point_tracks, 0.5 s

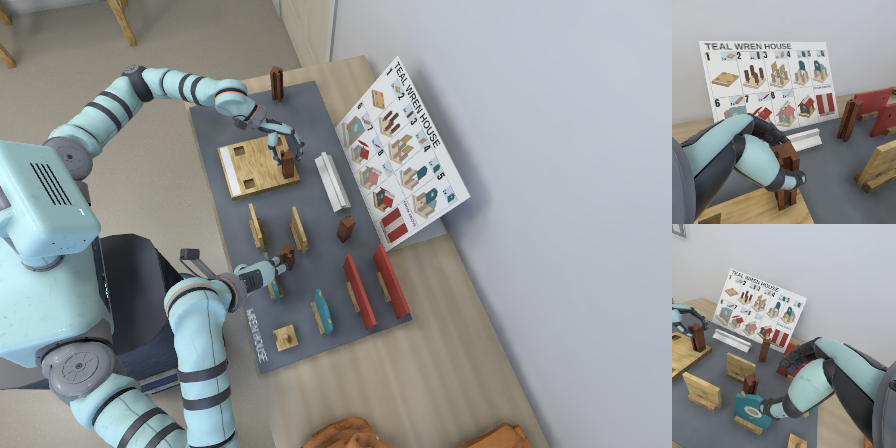R -151 80 784, -19 -7 98, 96 -21 17, 48, tips 13 9 104, 18 70 105, 4 70 105. L -124 -170 1054, 18 88 44, -94 29 -19, 37, tips 13 -15 105, 18 -64 106, 4 -64 105. Base. Camera 1044, 9 -38 -92
0: (257.6, 276.9, 0.667)
1: (239.6, 268.4, 0.778)
2: (274.7, 260.5, 0.790)
3: (0.013, 0.009, 0.104)
4: (0.018, 0.070, 0.105)
5: (0.004, 0.070, 0.105)
10: (276.1, 111.5, 1.001)
11: (276.9, 160.4, 1.048)
12: (298.0, 154.8, 1.059)
13: (0.013, -0.015, 0.105)
14: (0.018, -0.064, 0.106)
15: (0.004, -0.064, 0.105)
base: (0.000, 0.000, 0.000)

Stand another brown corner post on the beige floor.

0: (257.5, 276.9, 0.667)
1: (239.5, 268.5, 0.778)
2: (274.6, 260.5, 0.790)
3: (0.013, 0.009, 0.105)
10: (268.9, 89.5, 0.987)
11: (271.3, 140.5, 1.034)
12: (294.2, 133.1, 1.047)
13: (0.013, -0.011, 0.105)
14: (0.018, -0.067, 0.106)
15: (0.004, -0.068, 0.105)
